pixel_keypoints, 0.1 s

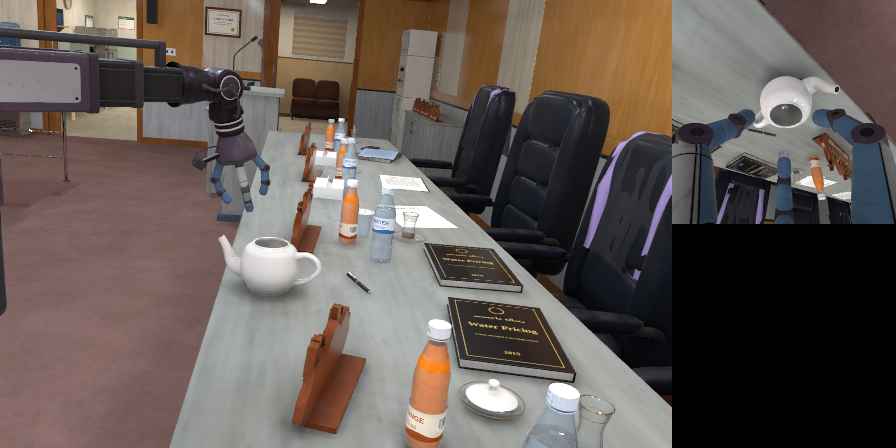R -195 -58 1286, 14 87 47, -25 -43 87, 74, tips 0 -45 147, 39 22 147, -39 22 147. Camera 547, 9 -96 -27

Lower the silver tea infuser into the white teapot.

done
